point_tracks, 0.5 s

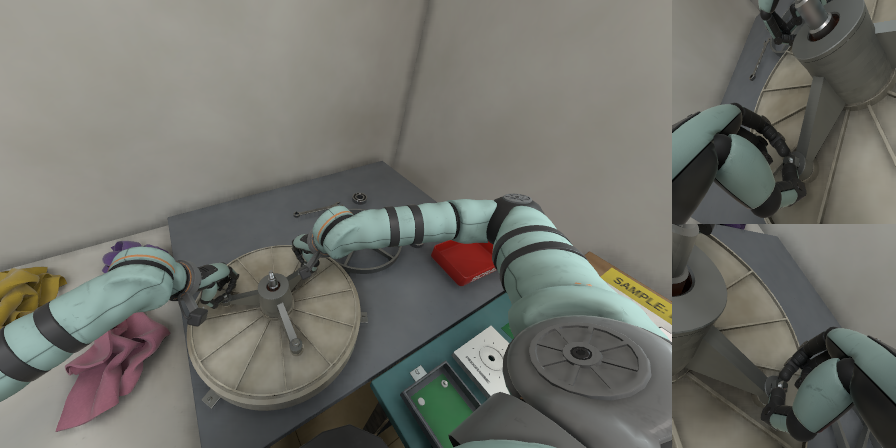R -71 97 616, -3 74 68, -64 -53 55, 3, tips 15 27 90, 16 49 91, 5 37 59. L -232 151 544, -5 74 67, -35 62 -71, 3, tips 15 -28 89, 17 -49 92, 6 -37 58. Base. Head -30 38. Camera 560, 5 -73 -68
0: (302.1, 227.4, 0.534)
1: (307.6, 267.2, 0.609)
2: (302.1, 261.2, 0.622)
3: (0.015, 0.027, 0.090)
4: (0.016, 0.049, 0.091)
5: (0.005, 0.037, 0.059)
10: (207.9, 257.9, 0.463)
11: (220.3, 299.8, 0.536)
12: (227.3, 291.0, 0.552)
13: (0.015, -0.028, 0.089)
14: (0.017, -0.049, 0.092)
15: (0.006, -0.037, 0.058)
base: (0.000, 0.000, 0.000)
head: (-0.517, 0.666)

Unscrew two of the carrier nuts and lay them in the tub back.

0: (301.5, 227.7, 0.534)
1: (308.2, 263.7, 0.618)
2: (299.8, 264.8, 0.614)
3: (0.015, 0.033, 0.088)
4: (0.017, 0.043, 0.089)
5: (0.005, 0.037, 0.056)
10: (207.5, 259.8, 0.462)
11: (225.9, 300.1, 0.537)
12: (221.9, 293.5, 0.548)
13: (0.015, -0.032, 0.088)
14: (0.017, -0.043, 0.089)
15: (0.006, -0.037, 0.055)
head: (-0.519, 0.665)
